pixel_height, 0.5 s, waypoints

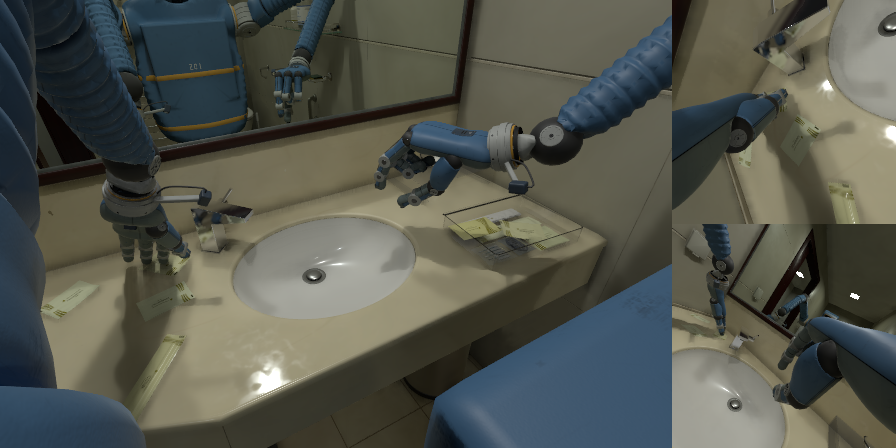R 118 377 724, -49 82 30, -69 -58 43, 18, tips 27 44 198, 37 105 200, 3 70 120, -19 64 106. L -417 513 557, -19 88 -44, 37 -35 -86, 46, tips 92 -165 118, 46 -229 154, 7 -245 162, -30 -231 155. Camera 557, -2 54 84, 100 4 0

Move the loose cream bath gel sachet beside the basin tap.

R394188180500500500501t500500500i498500500m499500500r500500500 L151291041493499498499t500500501i501500500m503502502r500501500
